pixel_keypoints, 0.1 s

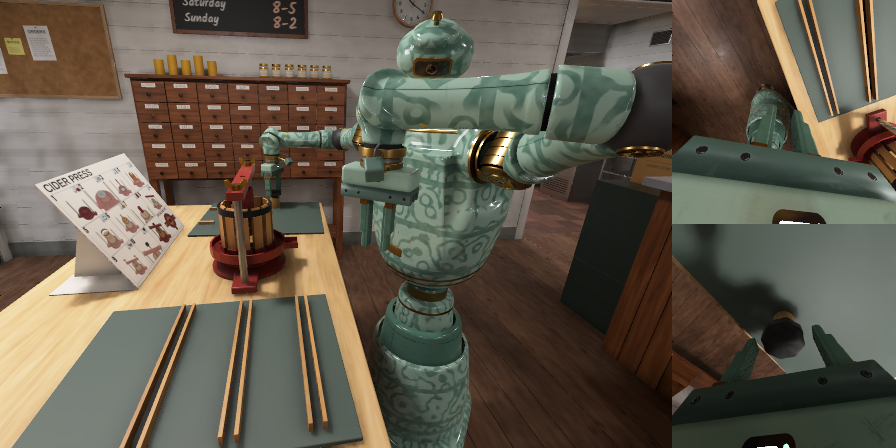R -259 -136 1366, -1 93 36, -29 34 -89, 76. L 65 27 535, -2 93 36, -89 -18 42, 22. Base. Camera 442, 2 -93 -36

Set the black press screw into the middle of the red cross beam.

R436407501442446501432454500 L544414500 B500500500
